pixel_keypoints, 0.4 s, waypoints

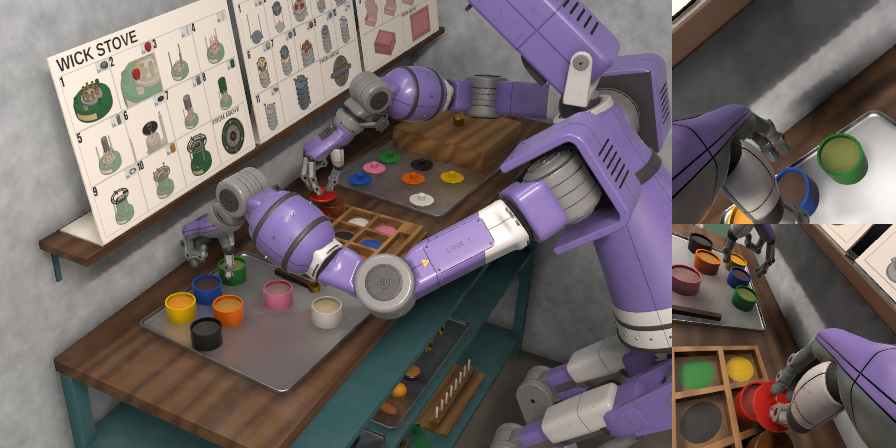R -26 -77 1756, 0 86 50, -96 14 -25, 7, tips 15 36 124, 24 59 125, 7 59 125, -10 42 56. L -229 77 1551, 0 86 51, 81 30 -51, 63, tips 15 -8 124, 24 -86 126, 6 -86 125, -10 -40 66. Base. Camera 924, 1 -86 -51

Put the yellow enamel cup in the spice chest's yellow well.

R481385499485462499476463500t501516494i499492497m499492496r500501500 L341506467365599473329583464t500499500i500500500m500500500r500500500 B500500500
